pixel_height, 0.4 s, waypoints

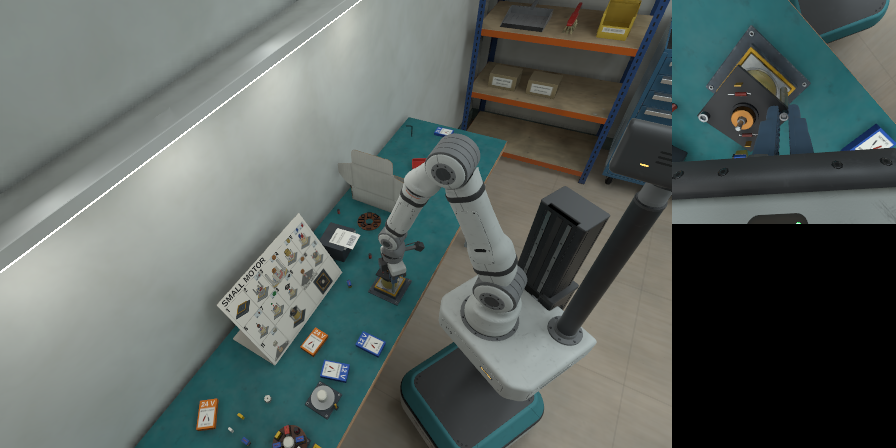R 69 1158 782, 0 100 -1, 27 -1 -96, 9. Base. Camera 1273, -8 74 67, 99 11 0

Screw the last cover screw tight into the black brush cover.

R392277115500559499491
